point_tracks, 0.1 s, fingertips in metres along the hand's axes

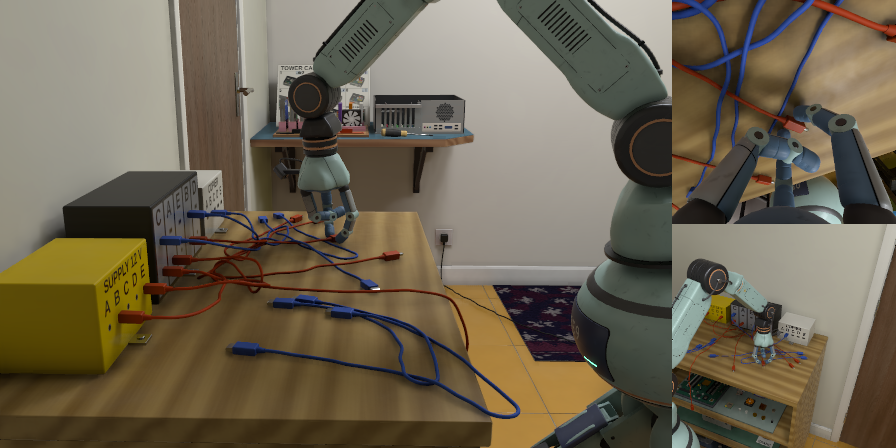R -11 19 1165, 10 95 31, 86 -24 46, 30, tips 0 28 102, 18 10 147, -18 10 146. Base. Camera 1160, -1 -96 -26
0: (321.9, 168.9, 1.128)
1: (316.6, 237.0, 1.154)
2: (340.6, 230.1, 1.177)
3 thumb: (0.000, 0.028, 0.102)
4 index: (0.018, 0.010, 0.147)
5 middle: (-0.018, 0.010, 0.146)
base: (0.000, 0.000, 0.000)

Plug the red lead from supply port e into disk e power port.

0: (321.9, 168.8, 1.128)
1: (322.5, 235.3, 1.159)
2: (334.8, 231.8, 1.171)
4 index: (0.001, 0.001, 0.137)
5 middle: (0.000, 0.001, 0.137)
